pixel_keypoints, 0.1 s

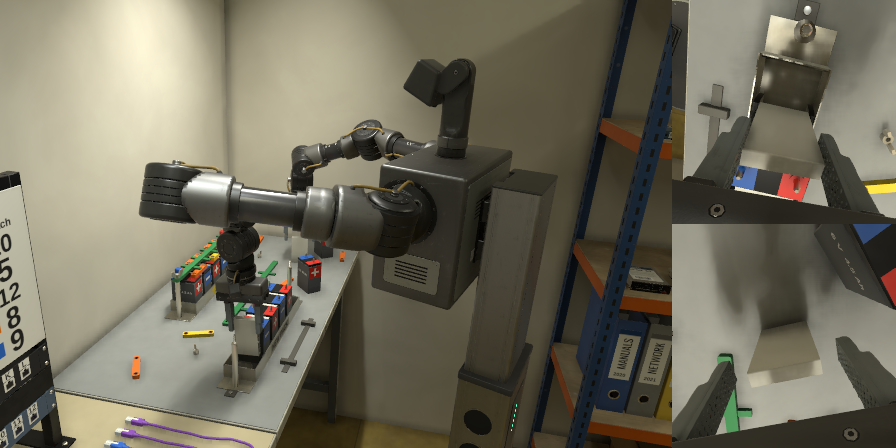R -126 46 1809, -5 94 33, 100 4 5, 85. L -211 239 1205, 2 95 32, -98 -5 21, 56. Base. Camera 749, 5 -94 -33

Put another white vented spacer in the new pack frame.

R464473502448521502478523502 L408584499396651500424656502 B500500500
